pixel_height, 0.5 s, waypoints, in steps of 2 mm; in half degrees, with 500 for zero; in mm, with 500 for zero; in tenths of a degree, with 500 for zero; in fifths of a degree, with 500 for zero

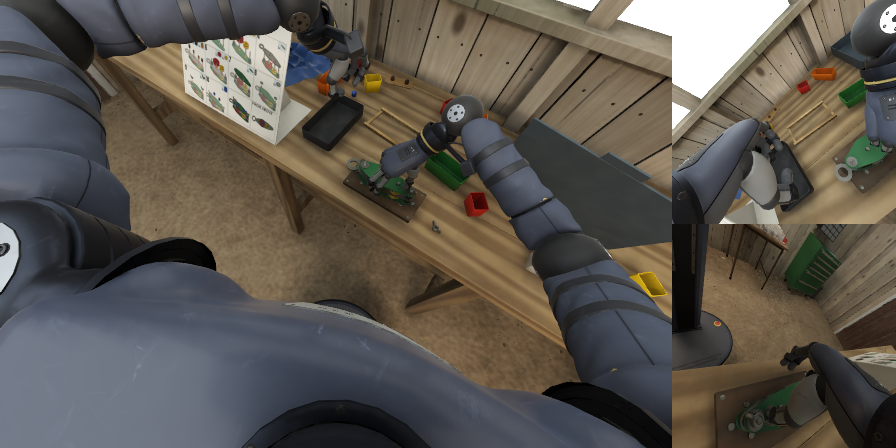R 145 550 348, 0 100 -1, -98 0 -22, 65, tips 16 11 125, 23 90 126, 6 91 125, -10 40 66, -22 39 60. L 26 386 493, 0 100 0, -70 0 -71, 16, tips 17 -25 107, 17 -69 107, 6 -43 74, -10 -40 66, -21 -39 59. Base. Head 20 66. Camera 1479, 0 91 41, 100 0 0

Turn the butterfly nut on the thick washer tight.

R399187464500500500509t495491499i500501500m500500500r500500500l500500500 L347091546t500500500i500500500m500500500r500500500l500500499 B500500500
